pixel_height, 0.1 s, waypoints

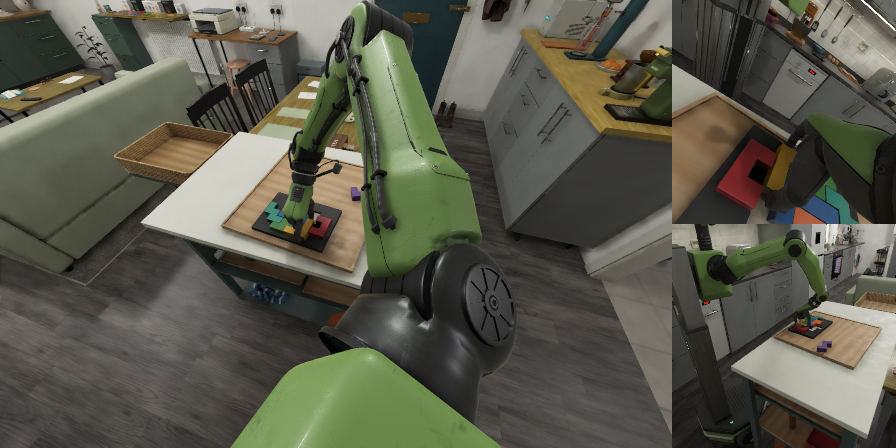R -91 529 404, 2 100 0, -36 1 -93, 46, tips 15 6 124, 15 88 125, 6 45 63, -10 43 55. Base. Head -53 52. Camera 571, 0 78 62, 100 0 0

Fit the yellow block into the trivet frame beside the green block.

R304224057496500500510t500493500i500508500m500499506r500499504 B500500500 E503500
